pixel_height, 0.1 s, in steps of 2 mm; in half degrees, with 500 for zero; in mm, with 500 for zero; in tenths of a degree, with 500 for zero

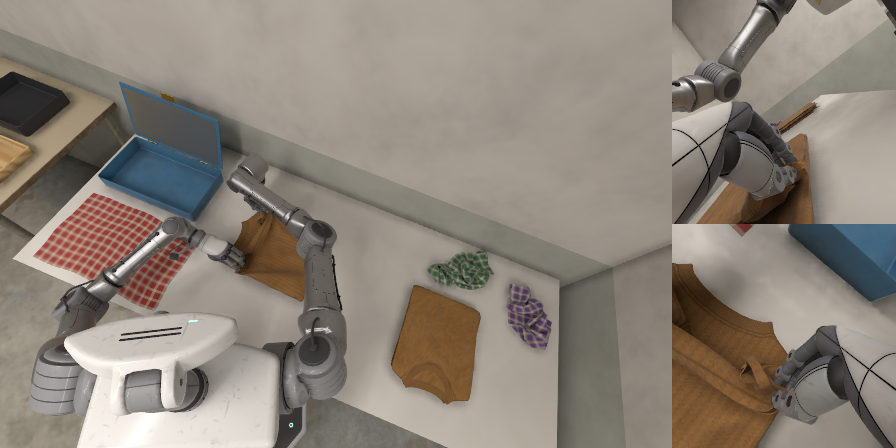R -126 1119 643, 57 79 -23, -74 61 28, 0, tips 18 45 133, 26 61 135, 7 62 136, -11 55 131. L -207 1119 405, 57 80 -21, -74 60 29, 0, tips 18 -45 133, 25 -61 136, 6 -62 135, -12 -56 132. Base. Camera 1982, 12 87 47, 99 -14 0

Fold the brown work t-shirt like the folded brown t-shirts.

R263210427501499499499t501515494i498490496m500493497r500500500 L234265427499500499500t501486495i498511496m500506497r500500499 B500500500
